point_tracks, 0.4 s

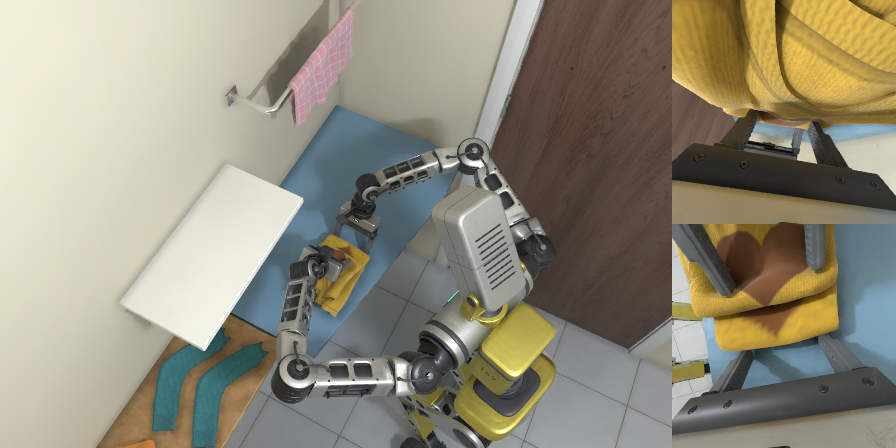R 46 57 1744, -20 74 64, -84 -47 28, 90. L -3 89 1673, 36 -15 92, -85 -45 26, 70. Base. Camera 1554, 0 -50 -86
0: (360.3, 211.5, 1.667)
1: (366.9, 251.7, 1.728)
2: (335.0, 233.6, 1.759)
10: (317.2, 264.1, 1.563)
11: (320.3, 247.4, 1.685)
12: (347.9, 262.5, 1.661)
base: (0.000, 0.000, 0.000)

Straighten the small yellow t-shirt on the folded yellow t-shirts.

0: (359.8, 211.8, 1.665)
1: (366.6, 251.9, 1.727)
2: (334.5, 234.0, 1.757)
10: (317.7, 264.6, 1.563)
11: (320.6, 247.9, 1.685)
12: (348.3, 262.7, 1.662)
